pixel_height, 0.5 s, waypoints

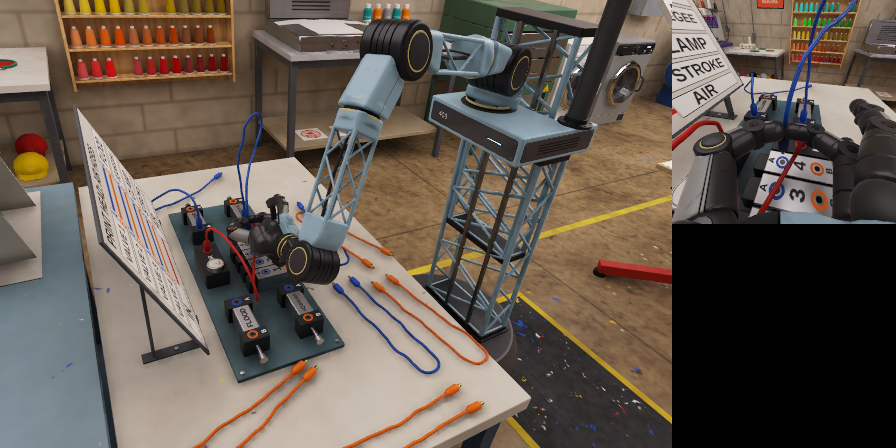R -165 626 968, -60 17 78, 79 1 61, 0, tips 0 -11 158, 30 94 176, 0 11 160, -30 95 176. Base. Camera 746, 4 54 84, 100 -8 0

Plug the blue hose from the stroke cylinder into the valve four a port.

R246219119t500505497i500500500m500491496r500500500 B500500500
